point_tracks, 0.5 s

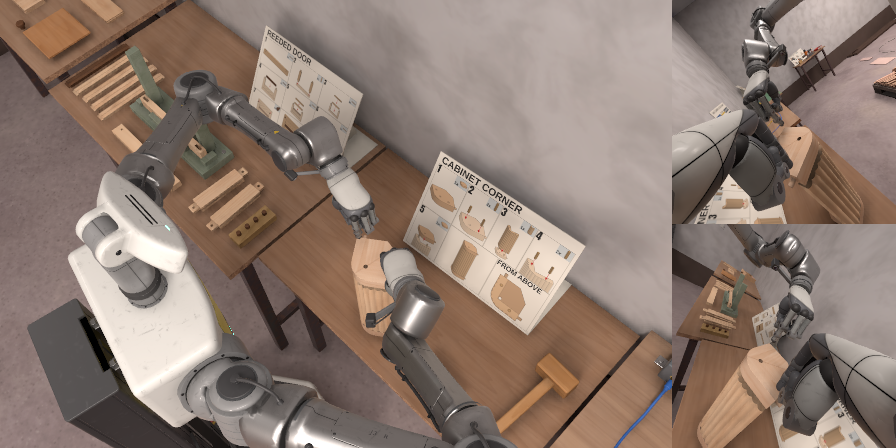R 119 117 1356, 5 31 95, -20 -93 31, 0, tips 22 47 87, 18 55 134, 6 47 81, -11 43 71. L 50 20 1422, 23 67 71, -53 -53 67, 0, tips 22 -48 87, 19 -52 135, 7 -47 80, -11 -44 71. Camera 1572, -10 -52 -85
0: (392.8, 264.0, 1.242)
1: (391.8, 282.3, 1.353)
2: (389.7, 273.3, 1.359)
3: (0.022, 0.047, 0.087)
4: (0.018, 0.055, 0.134)
5: (0.006, 0.047, 0.081)
6: (-0.011, 0.043, 0.071)
10: (345.8, 194.1, 1.338)
11: (354.9, 229.5, 1.429)
12: (359.9, 234.3, 1.416)
13: (0.022, -0.048, 0.087)
14: (0.019, -0.052, 0.135)
15: (0.007, -0.047, 0.080)
16: (-0.011, -0.044, 0.071)

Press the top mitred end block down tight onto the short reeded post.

0: (390.2, 262.5, 1.265)
1: (390.1, 280.6, 1.376)
2: (388.0, 271.8, 1.382)
4: (0.017, 0.055, 0.134)
6: (-0.011, 0.043, 0.072)
10: (349.0, 203.3, 1.347)
11: (358.1, 237.7, 1.439)
12: (363.1, 242.5, 1.426)
13: (0.023, -0.047, 0.087)
14: (0.018, -0.052, 0.135)
